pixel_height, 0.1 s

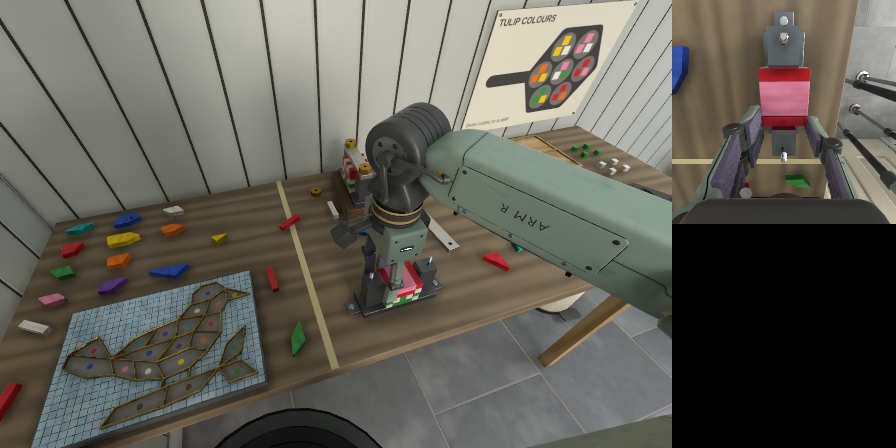R 77 415 290, 0 100 0, 30 0 -95, 49. Base. Camera 486, 0 71 71, 100 0 0

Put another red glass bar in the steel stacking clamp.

R382277070500500500510 B500500500
